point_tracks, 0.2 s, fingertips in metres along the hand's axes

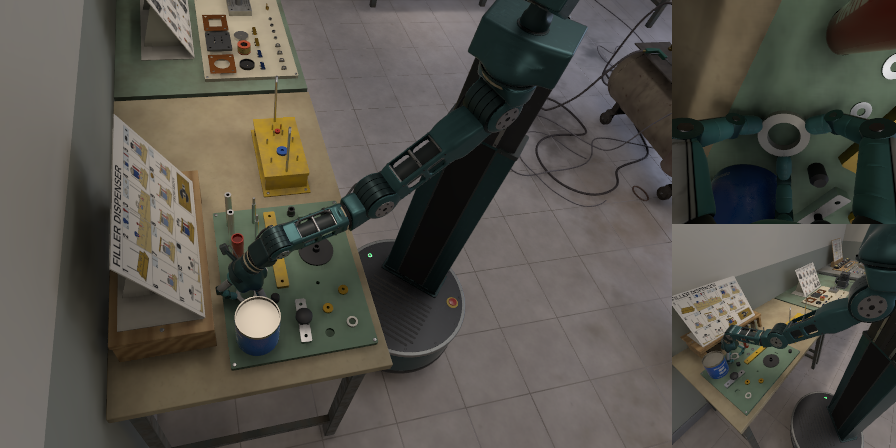R -236 189 1324, -14 59 80, 95 -15 27, 53, tips 0 -35 139, 30 17 138, -29 17 138. Base. Camera 1974, 13 -59 -80
0: (246.5, 271.0, 1.228)
1: (233.1, 296.3, 1.314)
2: (260.2, 291.3, 1.333)
3 thumb: (0.000, -0.035, 0.139)
4 index: (0.030, 0.017, 0.138)
5 middle: (-0.029, 0.017, 0.138)
base: (0.000, 0.000, 0.000)

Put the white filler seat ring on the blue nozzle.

0: (246.4, 271.3, 1.229)
1: (236.1, 296.0, 1.318)
2: (257.3, 292.1, 1.333)
3 thumb: (0.000, -0.035, 0.143)
4 index: (0.025, 0.014, 0.138)
5 middle: (-0.025, 0.015, 0.138)
